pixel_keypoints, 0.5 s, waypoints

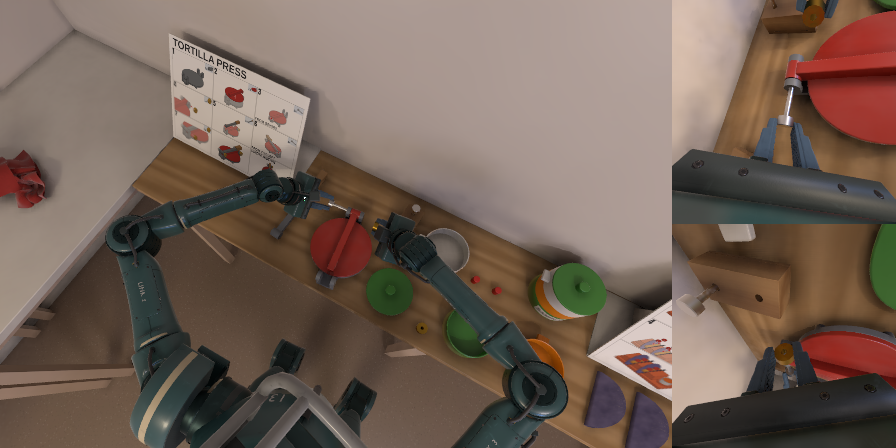R 113 11 916, -28 -24 93, -36 92 13, 25. L -26 -62 970, 64 13 76, -38 91 16, 21. Base. Camera 923, 2 -37 -93

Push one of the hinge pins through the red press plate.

R562524500543500502540509498 L457455510488471503491461506 B500500500
